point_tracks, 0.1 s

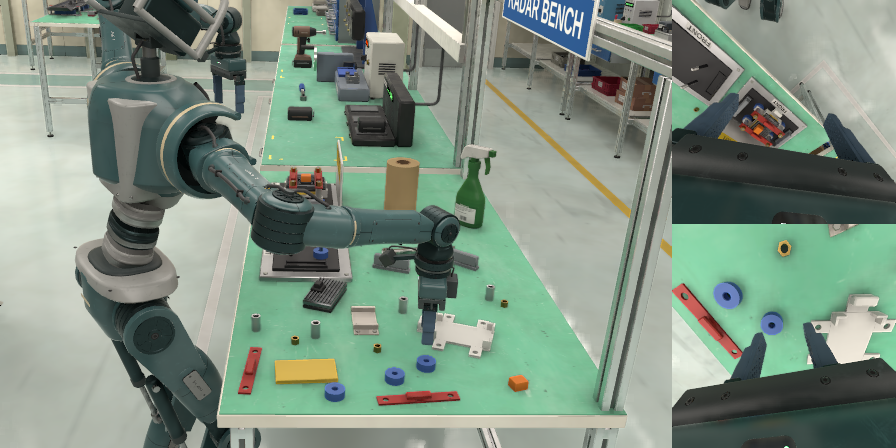R 169 195 1351, -3 92 39, 10 -39 92, 49. L -276 -310 1884, -3 92 39, -56 -34 75, 110. Base. Camera 1619, 3 -92 -39
0: (432.0, 270.7, 1.303)
1: (426.7, 338.6, 1.319)
2: (426.1, 319.1, 1.382)
10: (226.8, 55.8, 1.837)
11: (216.9, 97.5, 1.933)
12: (239.6, 108.3, 1.835)
base: (0.000, 0.000, 0.000)

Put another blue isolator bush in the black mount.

0: (431.9, 281.3, 1.300)
1: (426.6, 349.1, 1.316)
2: (426.1, 329.1, 1.379)
10: (226.8, 55.7, 1.837)
11: (216.9, 97.5, 1.933)
12: (239.6, 108.2, 1.834)
